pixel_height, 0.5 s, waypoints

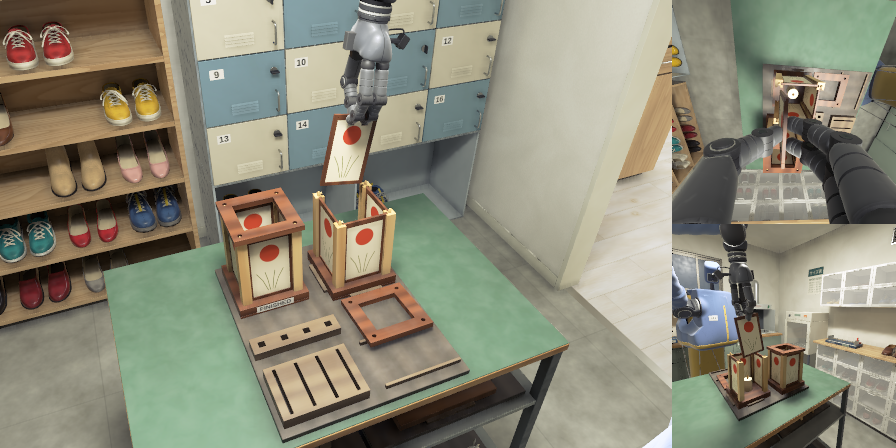R 49 504 1018, -14 98 -13, 41 -6 -91, 0, tips 0 -12 176, 15 11 178, -15 11 177. Base. Camera 880, 1 61 79, 100 -2 0

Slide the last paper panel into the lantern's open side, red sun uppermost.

R354118361499502498499t500510496i500493497m500494498 B500500500
